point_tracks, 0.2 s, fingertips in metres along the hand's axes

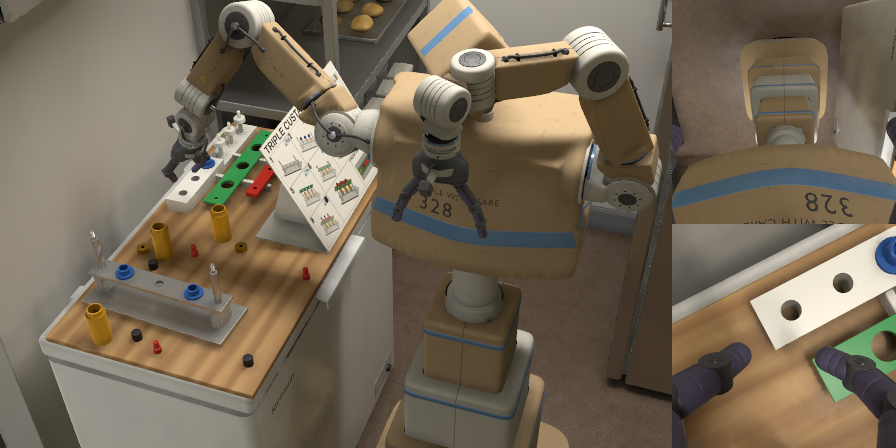R -365 -124 2178, -24 47 85, 79 -42 45, 41, tips 0 -29 146, 0 28 146. L 174 -3 1517, 5 78 63, -93 -19 31, 126, tips 0 75 146, 0 -74 147. Base. Camera 1390, -5 -78 -63
0: (188.9, 144.7, 2.076)
1: (173.0, 176.8, 2.165)
2: (194.6, 166.9, 2.192)
3 thumb: (0.000, -0.029, 0.146)
4 index: (0.000, 0.028, 0.146)
10: (439.7, 163.0, 1.442)
11: (397.0, 213.4, 1.540)
12: (481.0, 229.6, 1.494)
13 thumb: (0.000, 0.075, 0.146)
14 index: (0.000, -0.074, 0.147)
base: (0.000, 0.000, 0.000)

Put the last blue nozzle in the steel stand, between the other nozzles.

0: (193.3, 134.3, 2.117)
1: (177.9, 163.5, 2.210)
2: (200.0, 155.0, 2.234)
10: (440.0, 162.8, 1.442)
11: (397.2, 213.3, 1.540)
12: (481.2, 229.5, 1.494)
